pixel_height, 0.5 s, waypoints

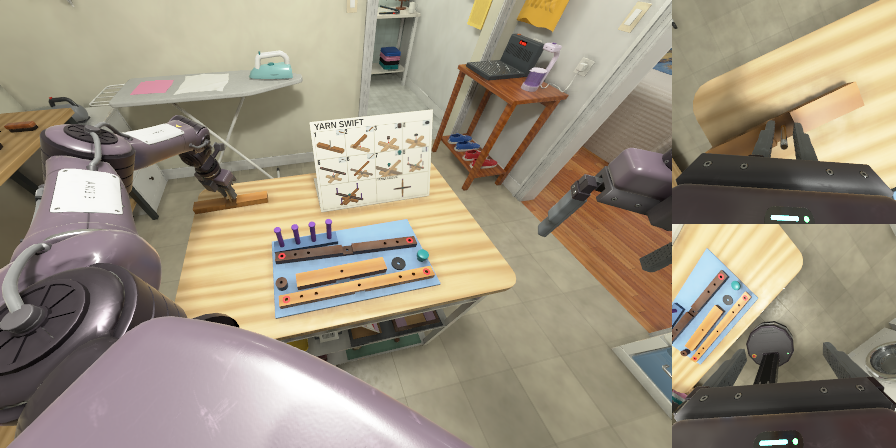R 356 267 184, 0 100 0, 88 0 -47, 110. L -384 594 622, 6 98 20, 95 0 -30, 26. Base. Head 28 51. Camera 643, 0 78 63, 100 0 0

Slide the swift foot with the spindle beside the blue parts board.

R597242376500500500500 L228193049500500500474 B500500500
